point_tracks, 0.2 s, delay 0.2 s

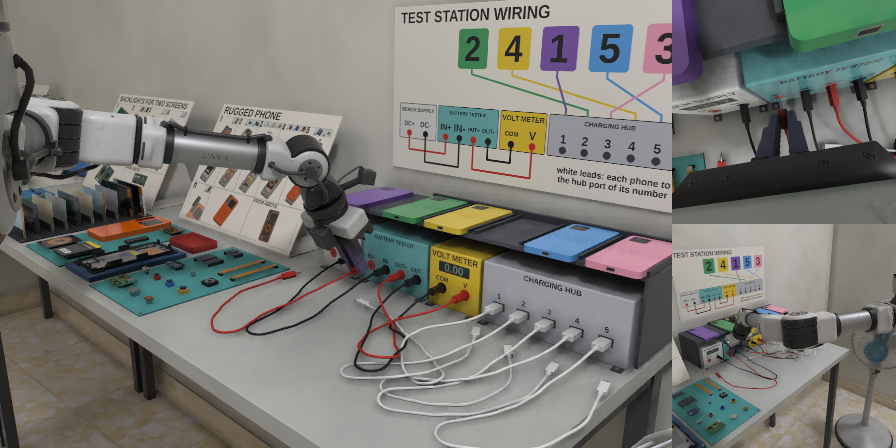R 36 69 1092, 37 73 57, 69 19 -70, 11. Camera 407, -1 -96 -27
0: (329.6, 210.9, 1.023)
1: (349.5, 261.1, 1.102)
2: (362.6, 265.3, 1.081)

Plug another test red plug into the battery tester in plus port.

0: (334.5, 209.7, 1.030)
1: (356.2, 260.3, 1.105)
2: (364.7, 263.1, 1.091)
